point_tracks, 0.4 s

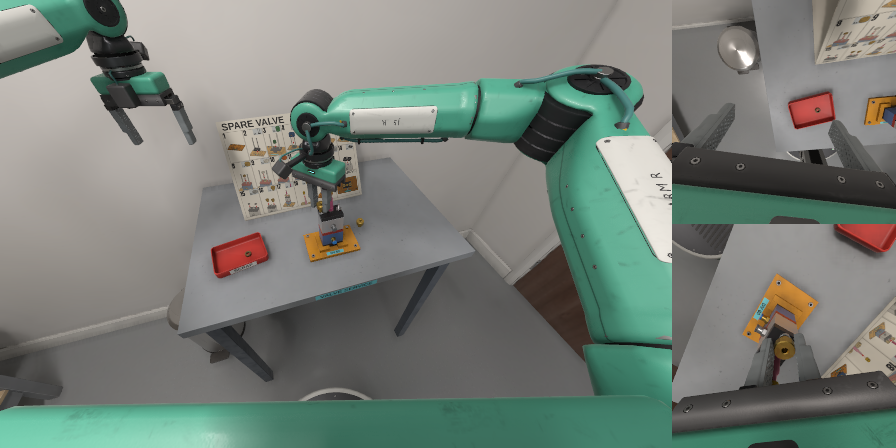R -38 -49 550, 0 69 73, -86 -36 35, 24. L -384 -191 499, 0 69 72, 100 -1 1, 110. Camera 529, 0 -69 -72
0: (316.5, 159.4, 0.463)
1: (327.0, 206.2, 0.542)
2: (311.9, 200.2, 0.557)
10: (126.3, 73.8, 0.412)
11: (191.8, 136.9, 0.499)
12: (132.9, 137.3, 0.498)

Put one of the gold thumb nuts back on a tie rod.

0: (315.6, 158.6, 0.465)
1: (318.9, 207.4, 0.539)
2: (317.8, 197.3, 0.565)
10: (126.1, 73.8, 0.412)
11: (191.7, 136.9, 0.499)
12: (132.8, 137.2, 0.498)
